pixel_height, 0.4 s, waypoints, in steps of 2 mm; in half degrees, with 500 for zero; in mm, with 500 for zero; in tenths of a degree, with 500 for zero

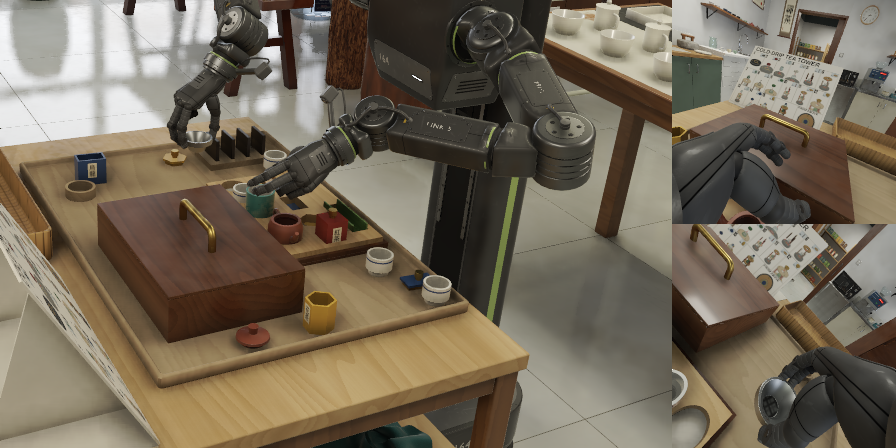R -185 702 1646, 0 100 0, -77 0 -63, 48, tips 12 8 104, 20 69 106, 5 68 105, -8 35 47, -18 35 43. L -56 684 1460, -78 58 25, 31 1 95, 48, tips 13 -9 105, 20 -70 106, 6 -70 106, -8 -34 55, -18 -33 50. Base. Camera 1614, 4 46 89, 100 -9 0

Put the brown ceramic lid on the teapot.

R243159456500500500485t500510499i500496500m500495499r500500500l500500500 L262202467486521466477t500489500i500512500m500512500r500500500l500500500 B500500500
